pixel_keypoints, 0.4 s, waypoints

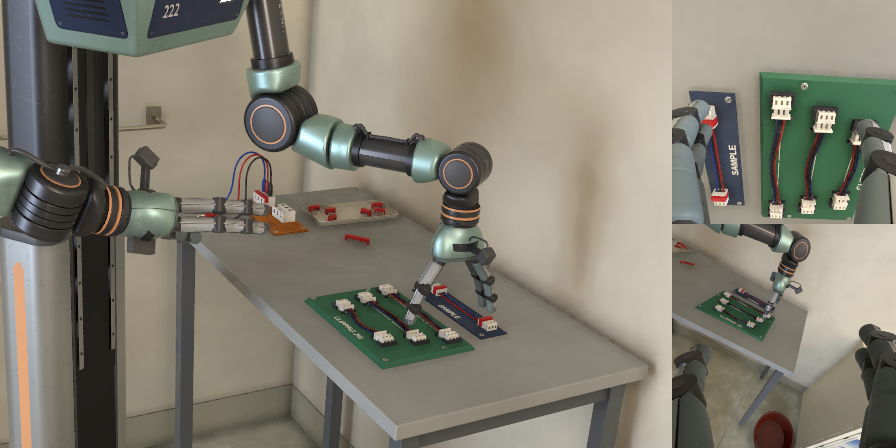R -143 5 1291, 76 13 64, 65 -16 -74, 126, tips 0 -75 146, 12 74 147, -12 74 147. L 182 135 1627, -6 94 34, -87 12 -47, 126, tips 0 76 145, 12 -73 147, -12 -74 147. Base. Camera 736, 6 -94 -34

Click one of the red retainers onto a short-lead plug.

R300486498353518499418490498 L618519499571633499647613498t500500500i500500500m500501500 B495493500
